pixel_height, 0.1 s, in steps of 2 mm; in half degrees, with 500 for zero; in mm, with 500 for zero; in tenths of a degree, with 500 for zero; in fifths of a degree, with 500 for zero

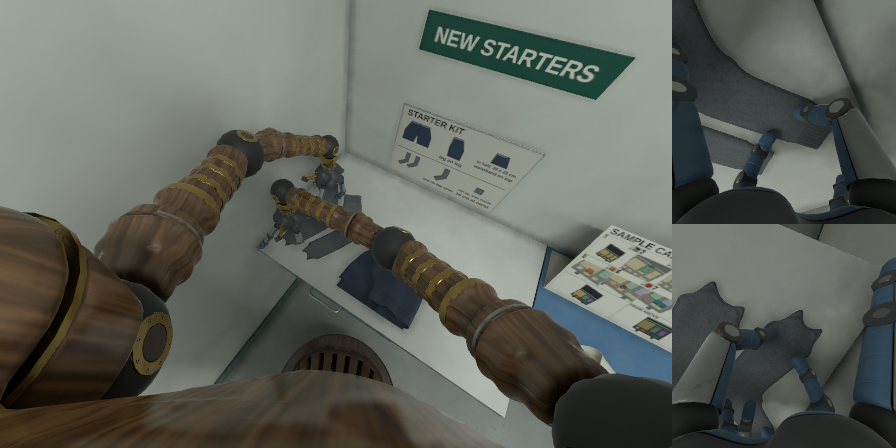R -176 914 514, 0 100 -1, -48 0 88, 43, tips 0 -31 179, 143 0 160, 0 31 179, -146 0 157. L -28 913 731, 0 100 0, -91 0 41, 44, tips 0 31 179, 146 0 158, 0 -32 179, -146 0 158. Base. Head 10 58. Camera 1736, 0 85 52, 100 0 0

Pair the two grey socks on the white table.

R294233410500500500501t500500500i504500496m500500500r500500500 L329193410500500500501t500500500i501500500m500500500r499500500 B500500500 E499500
